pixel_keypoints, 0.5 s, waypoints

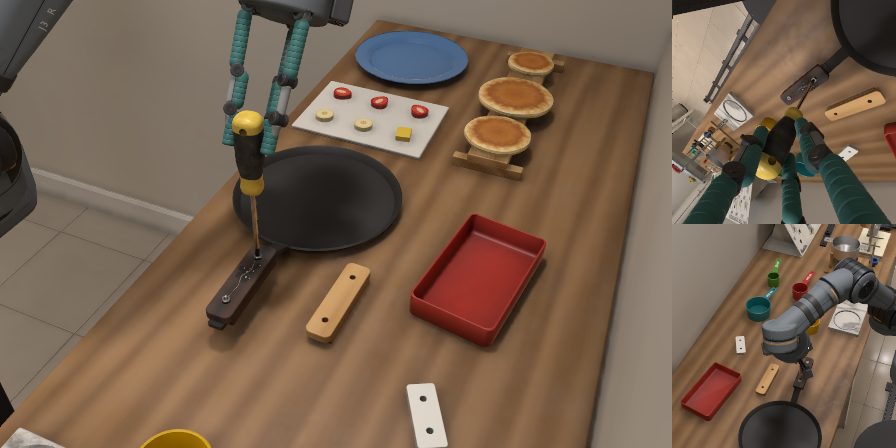R -89 -95 769, -23 97 11, 33 -3 94, 39. Camera 647, 1 -76 -65

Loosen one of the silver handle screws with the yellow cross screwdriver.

R417210509412371507419374500
